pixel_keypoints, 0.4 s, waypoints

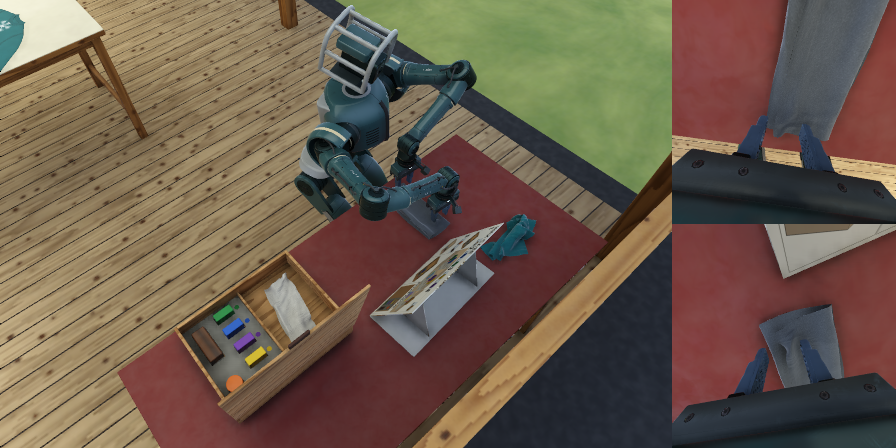R 376 -34 1756, 5 56 82, -81 50 -30, 45. L 259 -157 1848, 4 56 82, -81 50 -31, 45. Base. Camera 1485, -3 -57 -82

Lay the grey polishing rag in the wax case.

R604464515606487514593499514 L569417512560453511571441511 B500500500
